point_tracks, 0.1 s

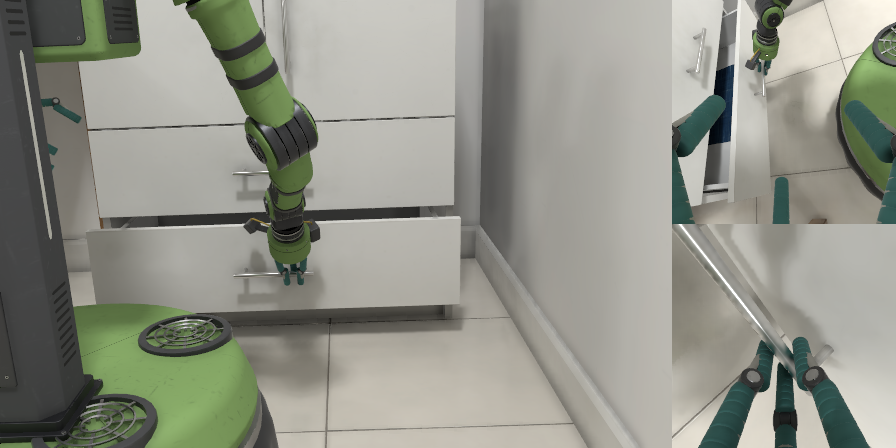R -89 111 1427, 3 67 75, -2 -75 67, 19. L -471 -132 1176, 83 48 29, 18 25 -95, 102. Camera 668, -4 -96 -27
0: (288.2, 238.7, 1.338)
1: (292.6, 283.2, 1.414)
2: (293.0, 268.4, 1.440)
10: (-4.8, 110.1, 1.142)
11: (55.4, 151.9, 1.118)
12: (69.3, 141.9, 1.234)

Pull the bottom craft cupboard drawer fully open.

0: (286.2, 244.7, 1.298)
1: (290.9, 286.6, 1.380)
2: (291.1, 278.8, 1.394)
10: (-5.1, 109.9, 1.141)
11: (55.1, 151.7, 1.118)
12: (69.0, 141.6, 1.233)
